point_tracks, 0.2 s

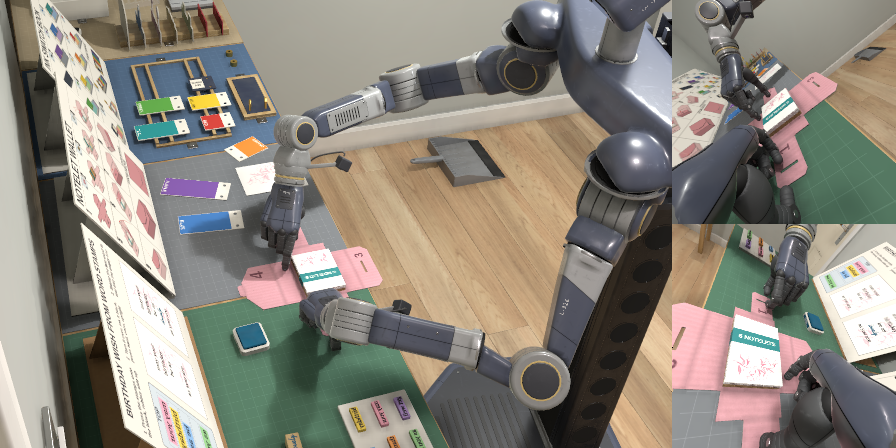R -92 52 1812, -5 74 67, -16 65 -74, 49, tips 15 3 125, 15 90 125, 6 44 75, -10 40 66, -22 39 60. L -14 198 1678, -11 63 77, 31 76 -58, 17, tips 16 -25 105, 17 -70 108, 6 -44 75, -10 -40 66, -21 -39 60. Base. Camera 2055, 5 -75 -66
0: (289.9, 203.5, 1.732)
1: (292.3, 237.4, 1.838)
2: (285.4, 260.8, 1.787)
3: (0.015, 0.003, 0.125)
4: (0.015, 0.090, 0.125)
5: (0.006, 0.044, 0.075)
6: (-0.010, 0.040, 0.066)
7: (-0.022, 0.039, 0.060)
10: (334.0, 292.8, 1.586)
11: (330.2, 338.2, 1.668)
12: (324.2, 321.8, 1.689)
13: (0.016, -0.025, 0.105)
14: (0.017, -0.070, 0.108)
15: (0.006, -0.044, 0.075)
16: (-0.010, -0.040, 0.066)
17: (-0.021, -0.039, 0.060)
base: (0.000, 0.000, 0.000)

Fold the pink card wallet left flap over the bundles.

0: (289.7, 206.1, 1.734)
1: (292.4, 238.9, 1.841)
2: (285.5, 262.7, 1.791)
3: (0.015, 0.003, 0.124)
4: (0.015, 0.091, 0.125)
5: (0.006, 0.043, 0.074)
10: (332.1, 290.8, 1.591)
11: (329.5, 337.7, 1.670)
12: (323.1, 320.8, 1.693)
13: (0.018, -0.023, 0.107)
15: (0.006, -0.043, 0.075)
16: (-0.010, -0.041, 0.066)
17: (-0.021, -0.039, 0.059)
